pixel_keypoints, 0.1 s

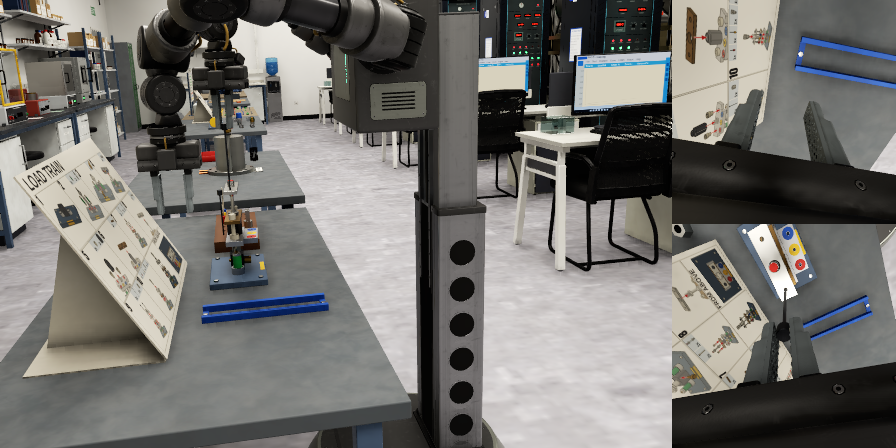R -244 -220 1360, 3 96 27, 99 0 -10, 13. L -302 -32 1170, 4 97 26, 99 -7 10, 42. Base. Camera 1242, -5 -97 -25

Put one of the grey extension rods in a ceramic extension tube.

R384272502384356501394356502 B500500500
